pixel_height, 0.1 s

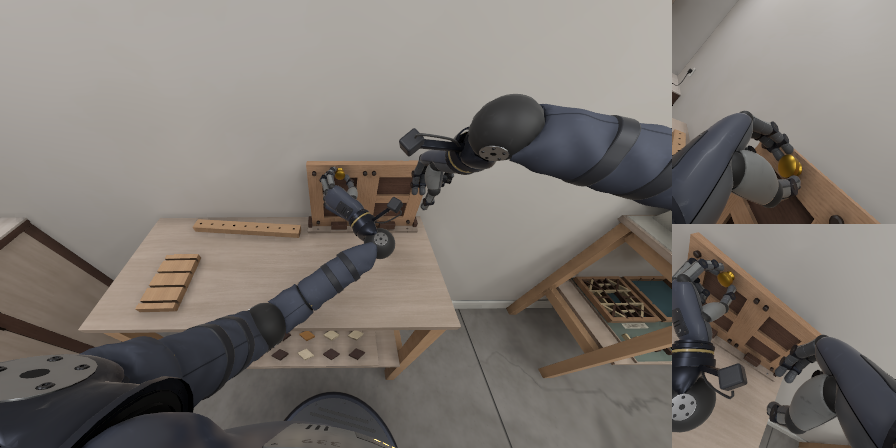R 185 315 374, 0 100 1, -1 -1 100, 32, tips 15 24 124, 24 70 125, 6 70 126, -10 40 66, -22 39 60. L 11 368 525, -1 0 100, 91 41 1, 26, tips 15 -26 125, 23 -68 125, 6 -67 126, -10 -40 66, -21 -39 60. Base. Head 12 47. Camera 617, 0 73 68, 100 0 0

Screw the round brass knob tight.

R421196302500500500501t500501500i500500500r500500500l500500500 L339175249500500500495t500500499i500505500m500506500r500500500l500500500 B500500500 E501500
